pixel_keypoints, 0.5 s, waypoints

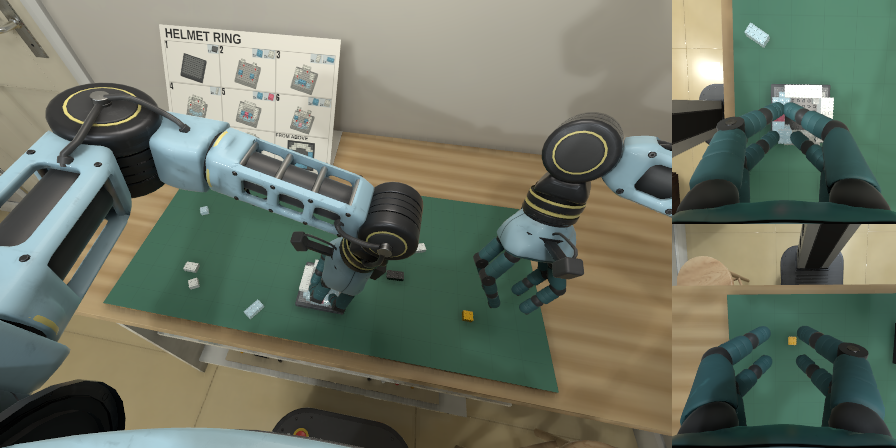R 252 102 451, -7 84 53, -98 -15 11, 27, tips 19 -22 131, 19 21 131, -19 22 131, -19 -22 131. L -18 106 520, -37 50 79, 18 -79 58, 0, tips 19 6 130, 19 -7 131, -19 -13 131, -19 15 131. Base. Head 10 53. Camera 1354, 0 -59 -80

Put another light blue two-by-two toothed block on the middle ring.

R704499500687606499651597500t500500500i500500500m500501500r500500500 L517551511490586507487602507t500497499i500503499m500506498r500494498 B500500500 E501500
